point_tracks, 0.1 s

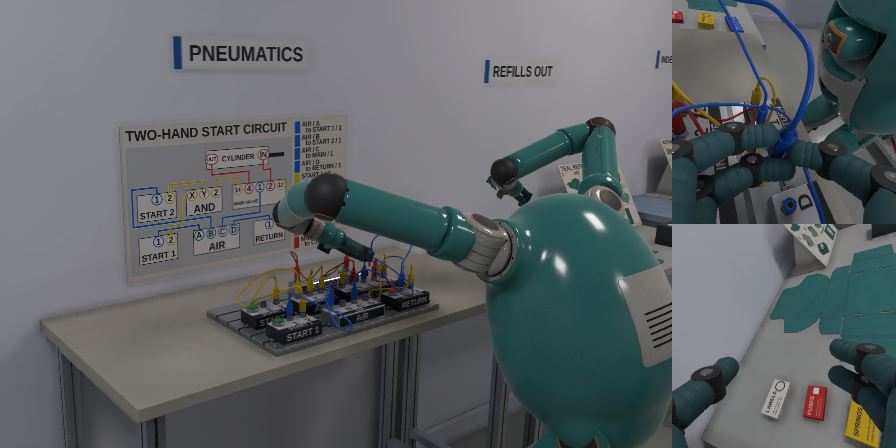R 522 -91 2177, 29 21 93, 80 48 -36, 70, tips 0 -44 144, 12 43 146, -12 43 145. L 85 80 1770, 85 44 28, 29 4 -96, 0, tips 0 11 130, 12 -12 131, -12 1 127. Base. Camera 1489, 2 -97 -24
0: (505.9, 182.1, 2.065)
1: (495.6, 185.8, 2.194)
2: (522.2, 199.6, 2.161)
3: (0.000, -0.044, 0.144)
4: (0.012, 0.043, 0.146)
5: (-0.012, 0.043, 0.145)
10: (328.0, 234.1, 1.737)
11: (371.4, 256.1, 1.760)
12: (368.7, 255.4, 1.779)
13: (0.000, 0.011, 0.130)
14: (0.012, -0.012, 0.131)
15: (-0.012, 0.001, 0.127)
base: (0.000, 0.000, 0.000)

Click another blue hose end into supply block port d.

0: (505.9, 182.0, 2.065)
1: (495.6, 185.7, 2.193)
2: (522.1, 199.5, 2.161)
5: (-0.012, 0.042, 0.145)
10: (325.0, 243.6, 1.736)
11: (368.7, 265.2, 1.759)
12: (365.9, 264.9, 1.778)
13: (0.000, 0.000, 0.123)
14: (0.012, 0.004, 0.121)
15: (-0.012, 0.003, 0.125)
